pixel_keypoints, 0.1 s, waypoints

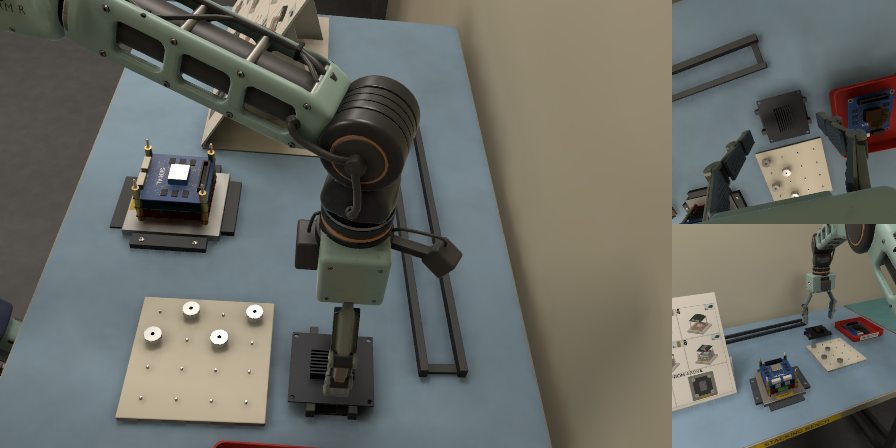R 2 121 698, -9 68 73, -2 73 -68, 106. Base. Camera 675, 9 -68 -73

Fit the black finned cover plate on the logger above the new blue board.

R508593539 B500500500
